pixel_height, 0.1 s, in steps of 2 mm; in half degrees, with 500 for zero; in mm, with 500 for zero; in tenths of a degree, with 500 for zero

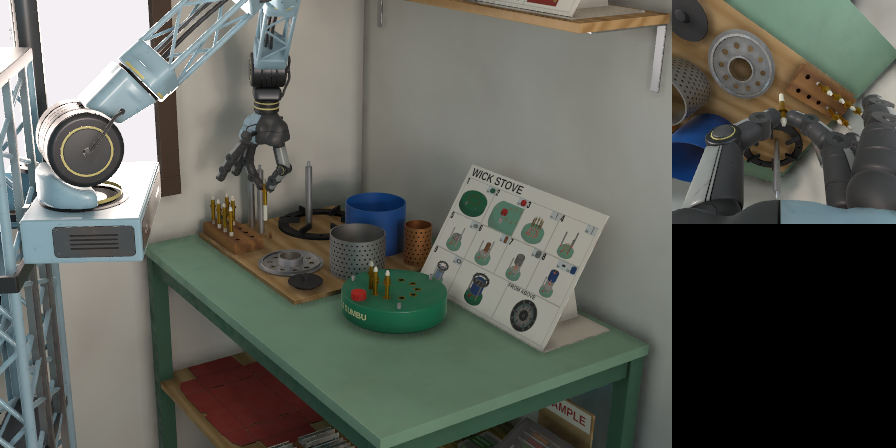R -169 722 2267, -5 100 4, -87 -6 49, 5, tips 0 -16 175, 30 107 170, 0 12 177, -30 103 172. Base. Camera 1717, 0 34 94, 100 -1 0

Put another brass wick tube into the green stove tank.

R276183501499506500495t500506497i500494504m500490496r500494503 B500500500
